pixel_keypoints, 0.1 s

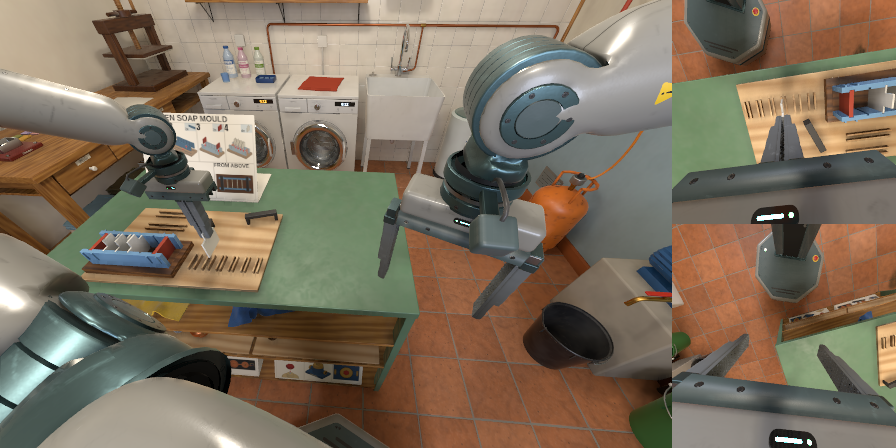R 137 92 363, 0 72 70, -88 -33 34, 128. L -325 19 612, 1 71 70, -100 -4 6, 3. Camera 1438, 0 -71 -70

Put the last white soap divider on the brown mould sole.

R618507499644625499543562500 L313443490336502491342502492
